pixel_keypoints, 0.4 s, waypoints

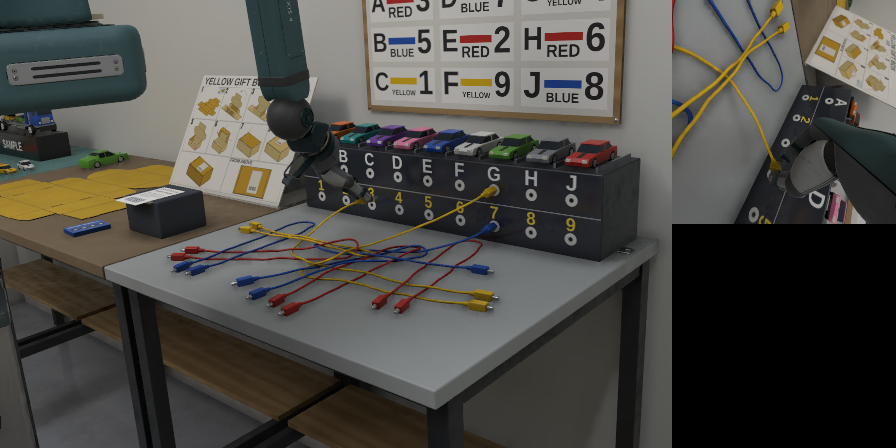R 53 -51 1342, 79 57 23, -24 -6 97, 0, tips 16 36 124, 16 58 126, 7 45 62. Base. Camera 407, -7 -96 -28

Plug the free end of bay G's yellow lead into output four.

R480425505537470508534474503t501511496i502487495m500500501 B500500500
